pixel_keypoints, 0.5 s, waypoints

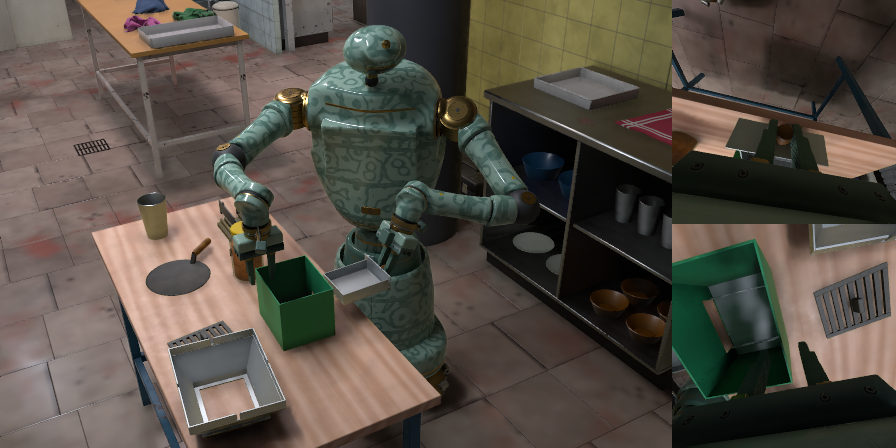R -181 128 1749, 3 87 49, -91 23 -35, 40. L 122 123 1865, -36 89 27, 48 42 -77, 19. Base. Camera 1111, -4 -87 -49

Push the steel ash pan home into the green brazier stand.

R422524506438583506415593506 L555529513540592515536586506 B500500500
